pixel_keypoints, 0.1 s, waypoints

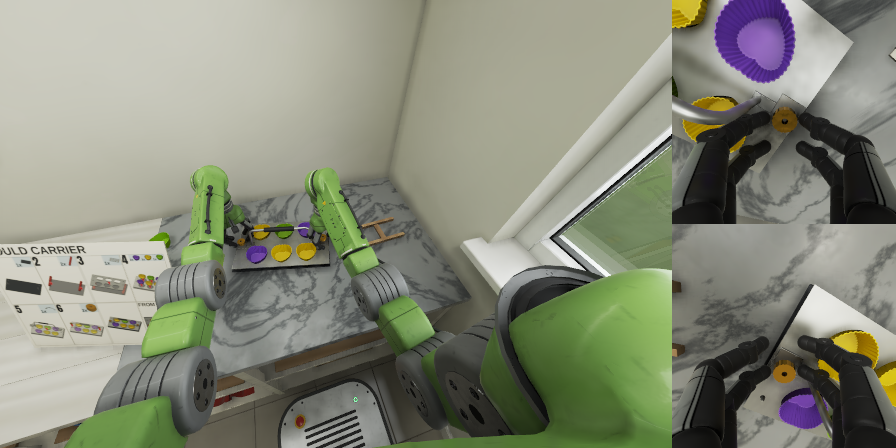R -37 57 792, 0 66 76, -83 42 -37, 30, tips 18 -23 147, 18 23 147, -18 23 147, -18 -23 146. L -344 50 799, 0 66 75, -83 42 -37, 30, tips 18 23 147, 18 -23 147, -18 -22 147, -18 22 146. Base. Head -17 49. Camera 678, 0 -65 -76

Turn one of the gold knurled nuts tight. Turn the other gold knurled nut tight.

R488487503495513511485529495t500500500i500500500m500500500r500500500 L389487495394529487409513504t500501500i500500499m500501499r500501500 B500499500 E501500
